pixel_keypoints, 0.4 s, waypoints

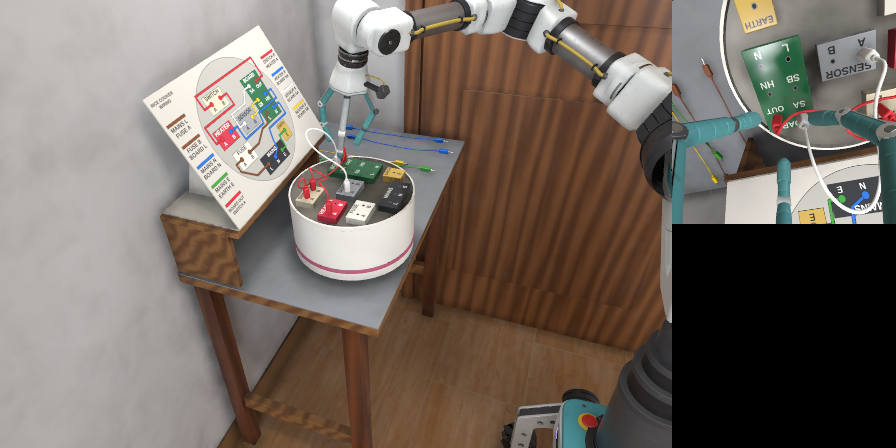R 15 -181 1200, -9 70 71, -92 21 -32, 57, tips 0 -34 200, 31 18 199, -30 17 200. Base. Camera 1553, -7 -79 -61

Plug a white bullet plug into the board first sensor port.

R509309510512384491493387493t500513500i487493500m512493500 B500500500
